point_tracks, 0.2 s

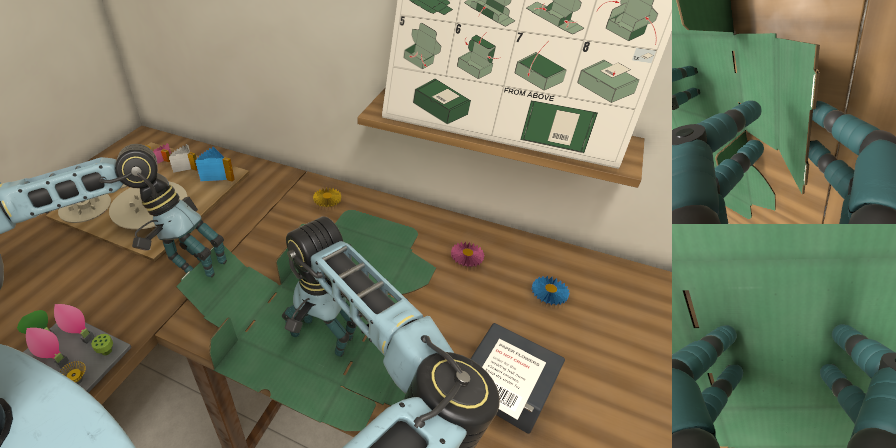R -25 196 890, 3 75 66, -89 -29 37, 73, tips 19 -44 131, 19 45 131, -19 39 131, -19 -44 131. L -248 76 938, 42 80 44, -79 8 61, 35, tips 19 26 131, 19 -25 131, -19 -25 131, -19 26 131. Base. Camera 1509, -3 -75 -66
0: (317.3, 287.2, 0.811)
1: (344.0, 341.2, 0.873)
2: (298.7, 322.2, 0.907)
3: (0.019, -0.044, 0.131)
4: (0.019, 0.045, 0.131)
5: (-0.019, 0.039, 0.131)
6: (-0.019, -0.044, 0.131)
10: (169.2, 212.2, 0.885)
11: (195.9, 263.6, 0.954)
12: (213.9, 262.8, 0.921)
13: (0.019, 0.026, 0.131)
14: (0.019, -0.025, 0.131)
15: (-0.019, -0.025, 0.131)
16: (-0.019, 0.026, 0.131)
base: (0.000, 0.000, 0.000)

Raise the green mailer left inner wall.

0: (318.0, 292.1, 0.818)
1: (344.0, 345.1, 0.880)
2: (299.6, 326.3, 0.914)
3: (0.019, -0.044, 0.132)
4: (0.019, 0.044, 0.131)
5: (-0.019, 0.044, 0.131)
6: (-0.019, -0.045, 0.131)
10: (158.5, 213.6, 0.908)
11: (185.1, 263.7, 0.977)
12: (202.5, 263.0, 0.944)
